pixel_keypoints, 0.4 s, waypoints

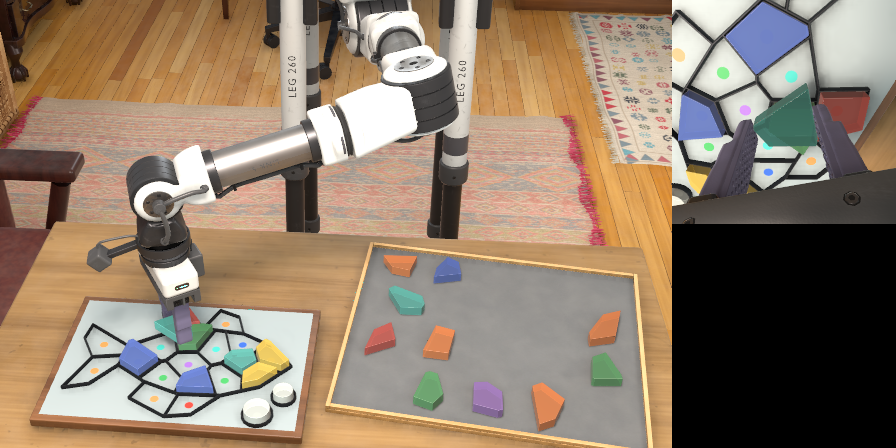R -220 135 1294, 2 80 60, -47 -53 71, 46. Base. Camera 946, 0 -80 -60

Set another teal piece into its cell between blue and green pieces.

R311551500329672501316634497 B500500500
